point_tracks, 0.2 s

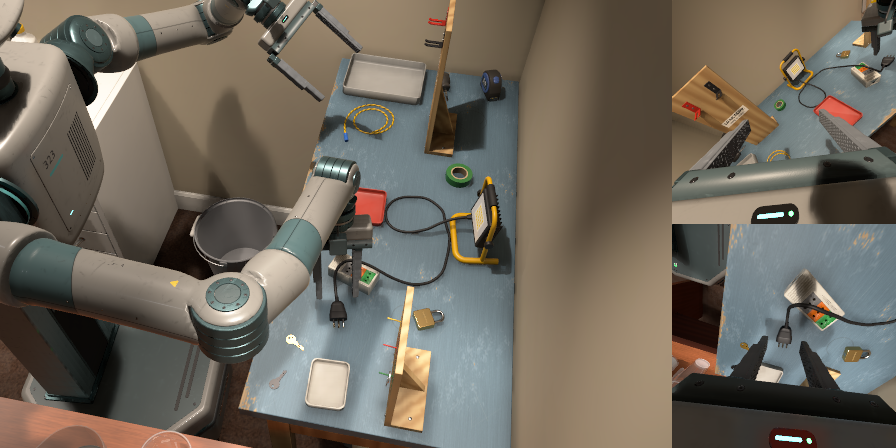R 2 131 1240, 1 81 58, 100 -5 5, 60. L 3 -328 1342, 75 60 26, -58 80 -17, 128. Camera 1131, 1 -61 -79
0: (335.6, 240.8, 1.171)
1: (316.0, 290.2, 1.238)
2: (356.1, 288.1, 1.242)
10: (293.0, 31.7, 1.311)
11: (316.0, 96.4, 1.330)
12: (356.0, 44.2, 1.355)

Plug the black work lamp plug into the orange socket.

0: (336.0, 242.7, 1.174)
1: (316.5, 291.8, 1.242)
2: (356.4, 289.7, 1.246)
10: (293.0, 31.7, 1.311)
11: (315.9, 96.4, 1.330)
12: (356.0, 44.1, 1.355)
